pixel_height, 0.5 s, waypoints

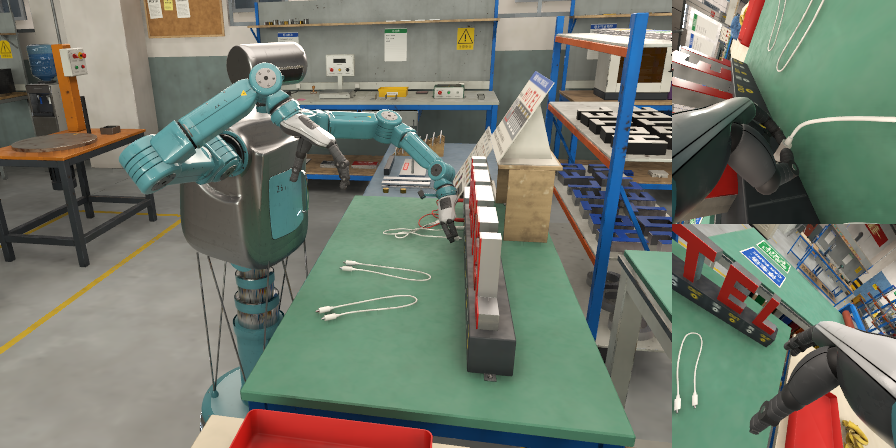R -44 304 1091, 0 100 0, 92 0 -40, 96, tips 15 -12 123, 21 106 124, 4 106 125. L 350 643 1551, 33 94 -7, 23 -1 97, 2, tips 18 -35 106, 19 -58 108, 7 -45 62. Base. Camera 675, -1 35 94, 100 3 0

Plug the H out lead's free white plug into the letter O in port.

R318178371 L457240031500500500498t501492496i502509495m500500499
